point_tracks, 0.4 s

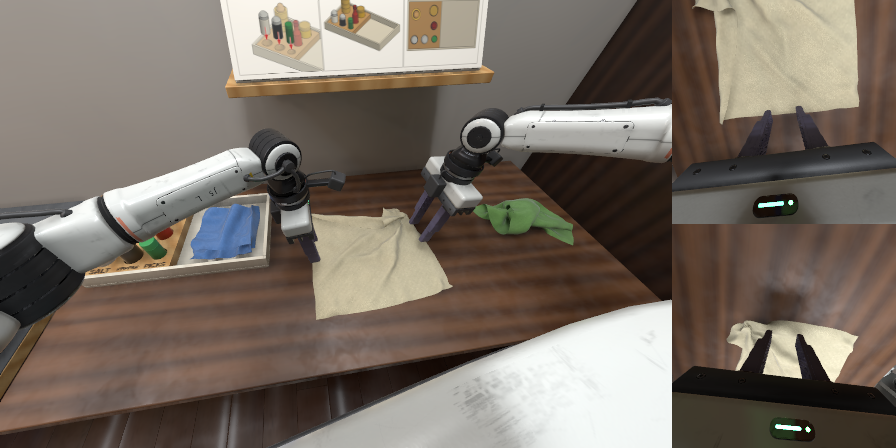R 208 10 600, -16 64 75, 25 76 -60, 44. L -53 54 562, 14 61 78, 16 77 -62, 45. Base. Head -19 49. Camera 1302, 0 -66 -75
0: (443.1, 191.4, 0.509)
1: (413.5, 217.5, 0.619)
2: (425.4, 237.6, 0.581)
10: (298.5, 213.4, 0.468)
11: (313.4, 258.5, 0.541)
12: (310.7, 235.4, 0.582)
base: (0.000, 0.000, 0.000)
head: (-0.329, 0.850)

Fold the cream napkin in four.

0: (438.9, 196.9, 0.530)
1: (411.3, 222.8, 0.637)
2: (424.0, 242.0, 0.598)
10: (304.9, 219.5, 0.486)
11: (317.8, 264.0, 0.556)
12: (314.9, 241.7, 0.598)
head: (-0.327, 0.850)
